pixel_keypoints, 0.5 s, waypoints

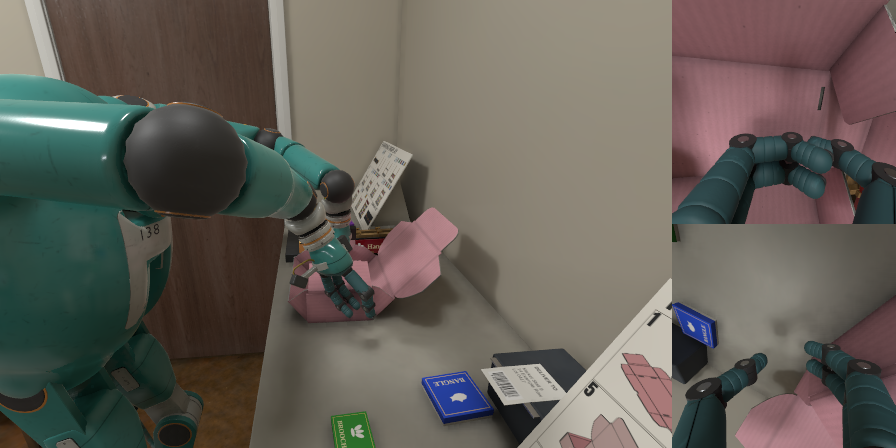R 45 156 640, 48 84 25, -53 5 85, 41, tips 0 -27 145, 12 30 148, -12 33 149. L 5 124 857, 1 87 49, -8 -49 87, 0, tips 0 31 129, 12 22 96, -12 22 97. Base. Camera 425, -2 -94 -33

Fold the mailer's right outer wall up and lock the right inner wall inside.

R491548502532631506515623498t500500500i500496499m500496498 L501516503500573503500581503t500500500i500500500m500500500 B500500500
